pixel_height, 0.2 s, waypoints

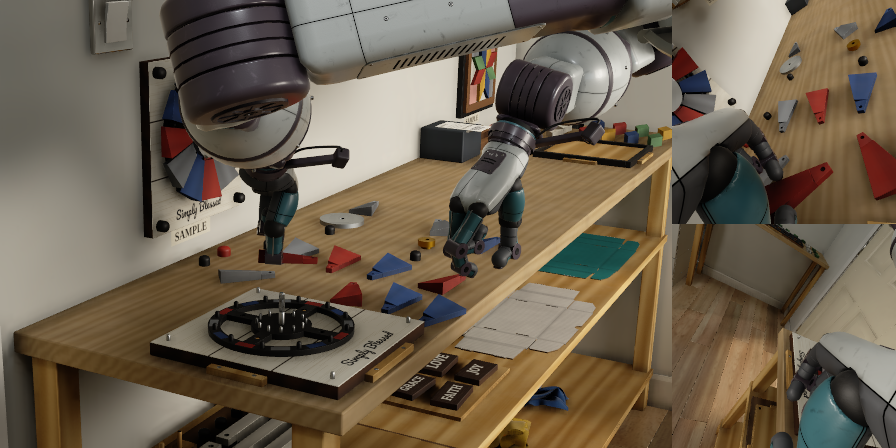R 202 438 1366, 0 100 0, -72 -1 -69, 24, tips 24 28 134, 25 89 135, 9 54 93. L -81 469 1516, -7 100 3, 4 3 -100, 18, tips 24 -31 134, 25 -83 136, 9 -55 79. Base. Camera 531, 1 27 96, 100 -2 0

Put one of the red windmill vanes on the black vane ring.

R482271094500500500501t500500500i500500500m500500500 L256262067499520501485t501482493i503517492m500500500 B500500500
